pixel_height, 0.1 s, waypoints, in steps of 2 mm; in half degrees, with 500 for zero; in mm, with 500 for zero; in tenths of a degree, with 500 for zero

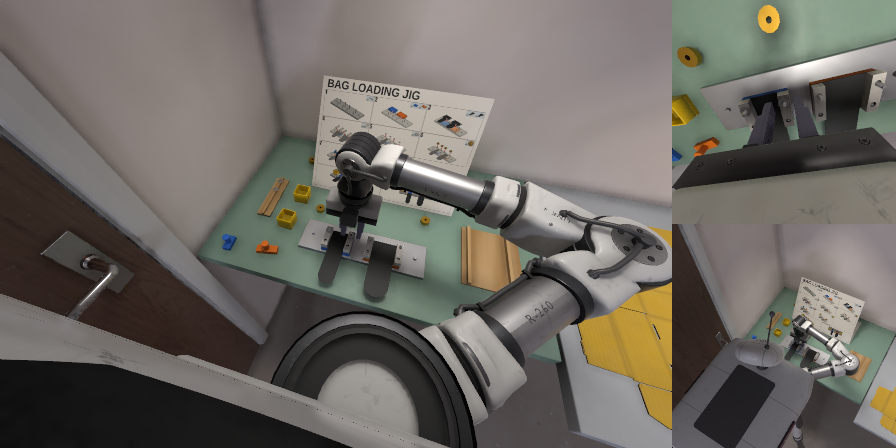R 38 498 343, -1 100 -1, 96 0 -29, 28. Base. Camera 1376, 0 81 59, 100 0 0

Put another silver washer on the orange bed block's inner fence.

R346224446501500500500 B500500500
